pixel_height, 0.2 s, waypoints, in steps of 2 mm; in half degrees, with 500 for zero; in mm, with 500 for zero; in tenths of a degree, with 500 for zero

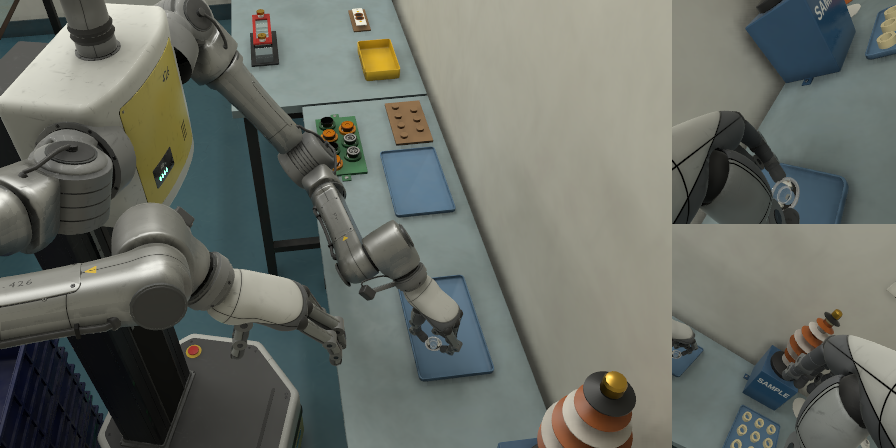R -84 679 465, 5 100 0, 100 -5 2, 104, tips 9 -10 133, 25 112 135, 7 113 135, -11 113 131. L 160 1066 718, 5 100 -3, -81 5 59, 15, tips 16 -28 122, 18 -72 124, 7 -47 72, -11 -45 64. Base. Camera 1920, -2 71 70, 100 3 0

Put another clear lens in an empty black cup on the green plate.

R284341620500500500500 L425324433500496500485t500495499i501505498m500500500r500500500 B500500500
